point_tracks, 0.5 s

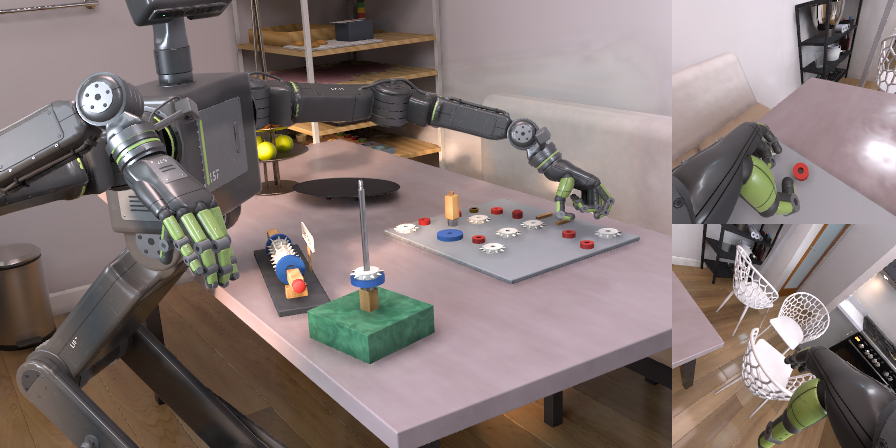R -171 48 1013, 8 95 31, 76 14 -64, 96, tips 15 -12 123, 21 106 124, 4 106 125, -13 107 122, -28 104 102. L 509 -4 1696, 6 99 -13, -100 6 5, 23, tips 16 -21 106, 17 -73 107, 6 -43 74, -10 -41 66, -21 -39 60. Base. Camera 604, -8 -95 -30
0: (182.2, 167.5, 0.976)
1: (165.5, 254.7, 1.050)
2: (227.2, 271.3, 0.976)
3: (0.015, -0.012, 0.123)
4: (0.021, 0.106, 0.124)
5: (0.004, 0.106, 0.125)
6: (-0.013, 0.107, 0.122)
7: (-0.028, 0.104, 0.102)
10: (578.2, 163.6, 1.711)
11: (573.2, 221.9, 1.697)
12: (594.3, 220.5, 1.695)
13: (0.016, -0.021, 0.106)
14: (0.017, -0.073, 0.107)
15: (0.006, -0.043, 0.074)
16: (-0.010, -0.041, 0.066)
17: (-0.021, -0.039, 0.060)
base: (0.000, 0.000, 0.000)

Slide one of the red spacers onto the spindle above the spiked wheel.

0: (182.2, 167.4, 0.976)
1: (165.6, 254.7, 1.050)
2: (227.3, 271.2, 0.976)
10: (579.1, 168.0, 1.706)
11: (574.1, 226.4, 1.692)
12: (595.2, 225.0, 1.690)
13: (0.016, -0.020, 0.106)
15: (0.006, -0.043, 0.075)
16: (-0.010, -0.041, 0.067)
